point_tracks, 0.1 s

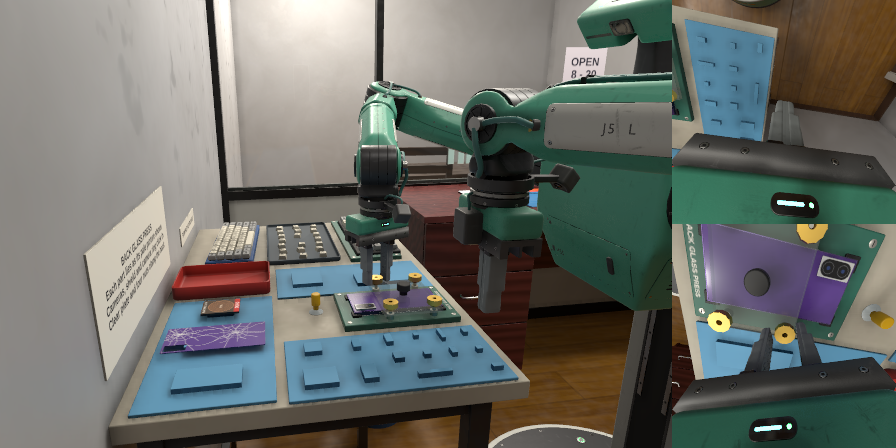R 76 98 869, 1 96 27, -86 15 -49, 30. L 183 92 551, 1 96 27, 16 27 -95, 0. Base. Camera 377, -1 -96 -27
0: (376.5, 213.1, 0.836)
1: (386.1, 272.3, 0.881)
2: (364.3, 277.7, 0.856)
10: (497.1, 201.7, 0.519)
11: (492.4, 303.4, 0.542)
12: (484.5, 296.3, 0.561)
base: (0.000, 0.000, 0.000)

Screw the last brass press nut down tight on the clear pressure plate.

0: (376.2, 213.3, 0.836)
1: (380.9, 270.8, 0.889)
2: (369.4, 279.7, 0.848)
10: (497.3, 201.6, 0.519)
11: (492.6, 303.5, 0.541)
12: (484.6, 296.3, 0.561)
